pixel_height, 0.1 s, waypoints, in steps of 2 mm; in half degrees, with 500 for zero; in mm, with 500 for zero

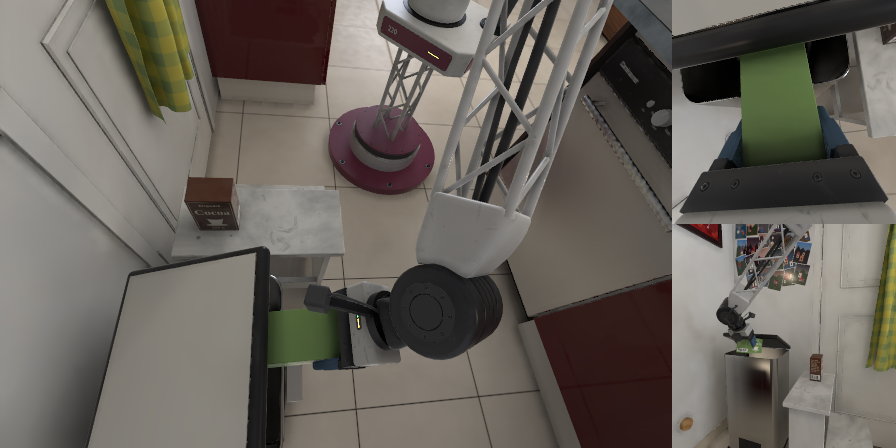R 53 458 69, -59 81 -5, -8 0 100, 68. Camera 1179, 13 87 48, 99 -15 0

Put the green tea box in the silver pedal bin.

R285338353498500520496
